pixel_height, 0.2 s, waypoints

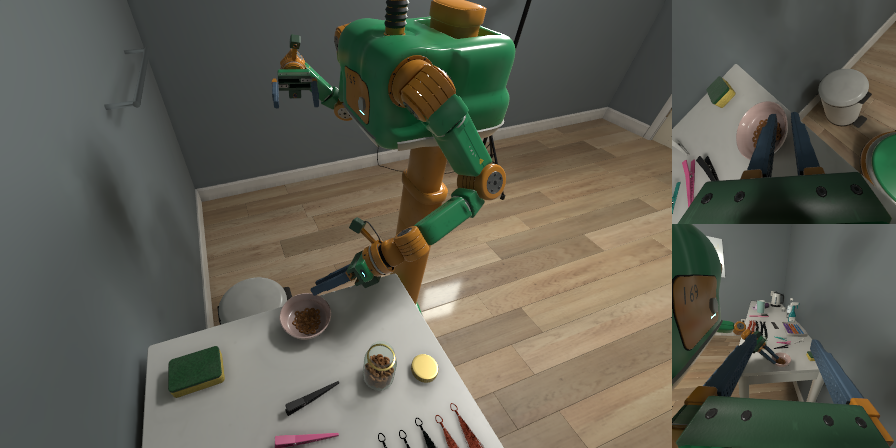R -96 326 774, 12 8 -99, -99 -4 -13, 80. L -43 608 460, -80 60 2, 28 35 89, 20. Camera 669, -1 68 74, 100 1 0

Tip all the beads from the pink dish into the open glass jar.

R295101343500500500500 L317290046499500499500
